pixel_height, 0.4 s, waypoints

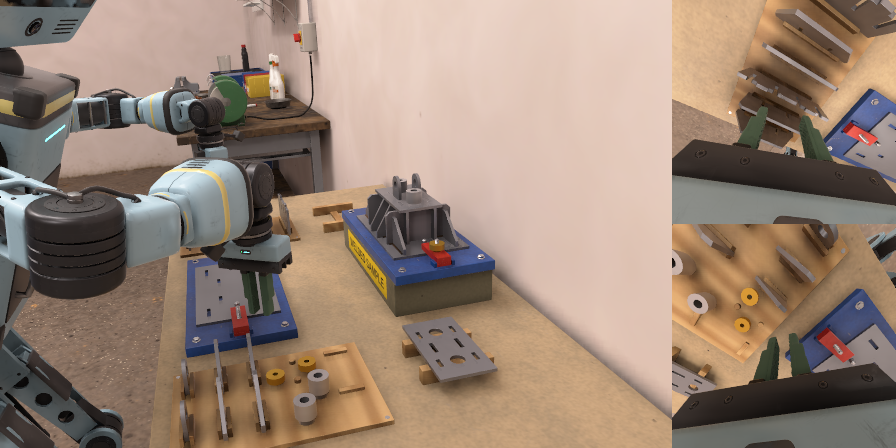R -155 437 853, 0 100 0, -93 0 37, 16. L -343 408 1476, 0 100 -1, 48 -1 -88, 46. Base. Camera 536, -2 33 94, 100 7 0

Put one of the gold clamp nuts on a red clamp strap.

R262312097500443501508 L217190128500501500500 B501501500
